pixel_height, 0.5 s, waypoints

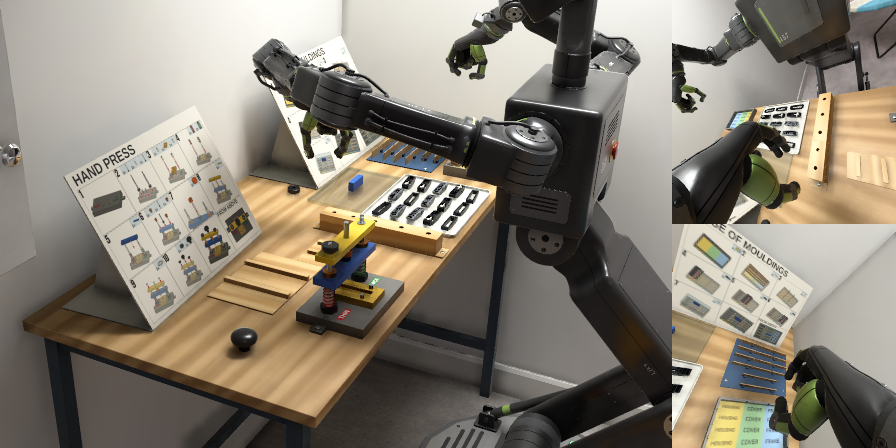R 328 595 2068, 0 100 0, -69 0 72, 15, tips 17 26 106, 17 68 108, 7 44 74, -10 40 66, -21 39 60. L -9 651 1700, 0 100 0, -97 0 -24, 44, tips 15 -18 125, 24 -76 125, 7 -76 125, -10 -40 66, -21 -39 59. Base. Camera 828, 1 43 90, 100 -2 0

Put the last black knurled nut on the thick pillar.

R464078233500500500499t500500500i500500500m500500500r500500500l500500500 L311156136501411500499t500500500i500500500m500500500r500500500l500500500 B500500500
